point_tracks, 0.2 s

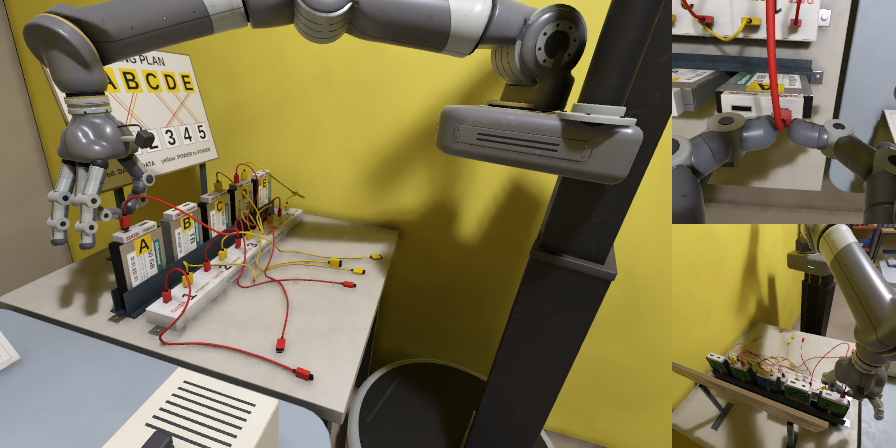R -394 -18 613, 3 92 40, -29 39 -87, 7, tips 0 -17 159, 30 95 176, 0 13 160, -30 96 176. Base. Camera 454, 8 -92 -39
0: (101.4, 147.6, 0.565)
1: (127.7, 210.5, 0.625)
2: (115.3, 215.8, 0.601)
3: (0.000, -0.017, 0.159)
4: (0.030, 0.095, 0.176)
5: (0.000, 0.013, 0.160)
6: (-0.030, 0.096, 0.176)
base: (0.000, 0.000, 0.000)

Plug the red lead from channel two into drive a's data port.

0: (101.6, 148.2, 0.566)
1: (126.2, 211.5, 0.623)
2: (117.0, 215.4, 0.606)
3: (0.000, -0.005, 0.151)
5: (0.000, -0.006, 0.149)
6: (-0.030, 0.095, 0.176)
